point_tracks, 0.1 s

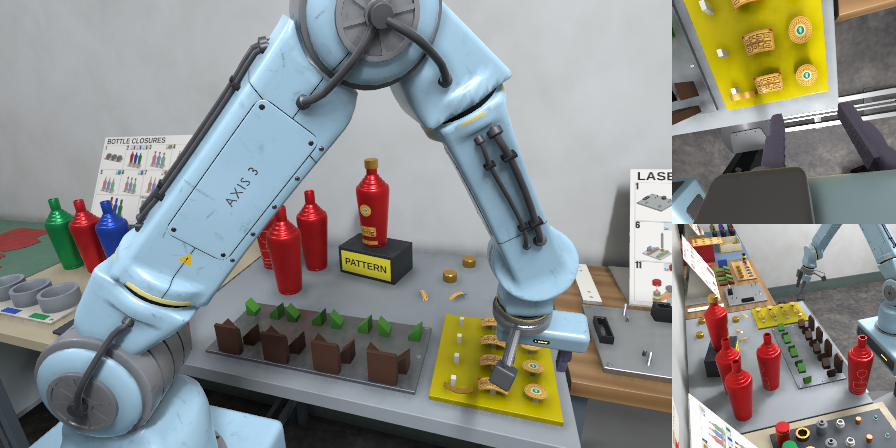R 258 188 579, 18 78 60, 93 6 -36, 53. Base. Camera 500, -8 -94 -34
0: (522.2, 298.8, 0.506)
1: (487.1, 349.8, 0.592)
2: (542.5, 358.6, 0.566)
base: (0.000, 0.000, 0.000)

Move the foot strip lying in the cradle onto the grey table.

0: (521.8, 298.8, 0.506)
1: (486.8, 349.8, 0.592)
2: (542.3, 358.6, 0.565)
base: (0.002, 0.049, -0.002)
